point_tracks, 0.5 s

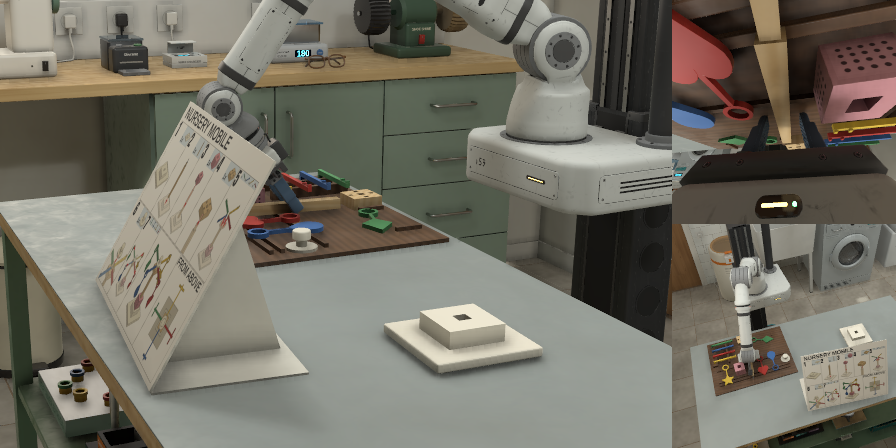R -81 -39 1994, 52 74 43, -37 -25 89, 44. Base. Camera 1338, 1 -96 -27
0: (252.2, 149.9, 1.943)
1: (295.5, 205.5, 1.966)
2: (283.6, 197.1, 2.023)
base: (0.000, 0.000, 0.000)

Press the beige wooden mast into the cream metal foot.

0: (253.6, 152.6, 1.945)
1: (293.4, 205.8, 1.983)
2: (288.2, 202.1, 2.008)
